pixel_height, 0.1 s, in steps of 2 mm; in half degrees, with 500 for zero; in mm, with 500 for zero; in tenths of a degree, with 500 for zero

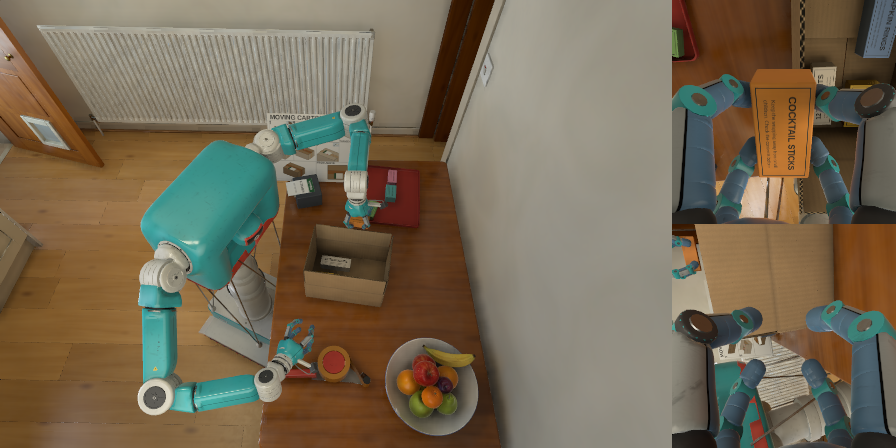R -86 1219 411, 42 34 84, -74 67 9, 44, tips 0 -29 124, 29 0 123, 0 28 123, -29 0 124. L 93 1136 774, 10 100 -1, 56 -6 -83, 45, tips 0 29 122, 30 0 122, 0 -30 122, -30 0 122. Base. Camera 2129, 1 83 56, 100 -1 0

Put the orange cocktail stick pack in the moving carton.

R304329455500500500499t500500500i500500500m500500501r500500500 L345230493500501500485t500475487i463500478m500537478r537500478 B500500500
